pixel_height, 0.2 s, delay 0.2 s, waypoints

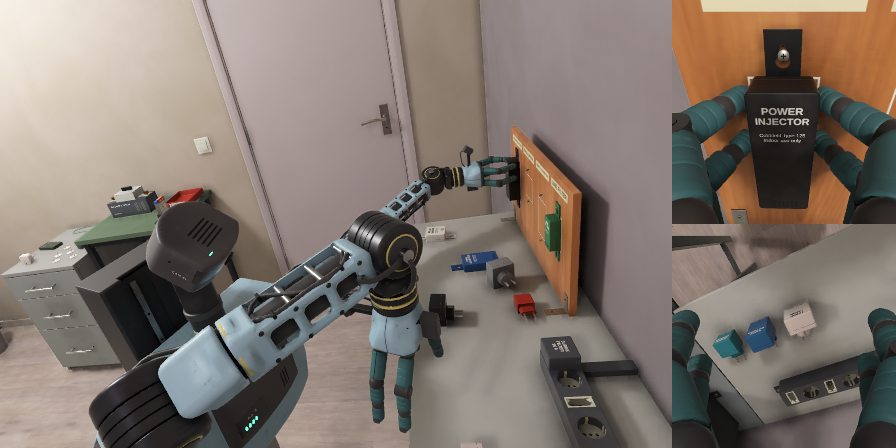R 4 462 428, 0 100 0, 51 0 86, 112, tips 19 -66 131, 19 66 131, -19 66 131, -19 -66 131. L 411 491 1163, 99 0 -11, -11 1 -99, 39, tips 18 27 130, 19 -29 131, -19 -28 131, -19 27 131. Base. Camera 688, -9 43 90, 98 21 0

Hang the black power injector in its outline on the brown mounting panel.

R409377226 L509170192500500500485t500485496i500526491m500526491r500476492 B500500500
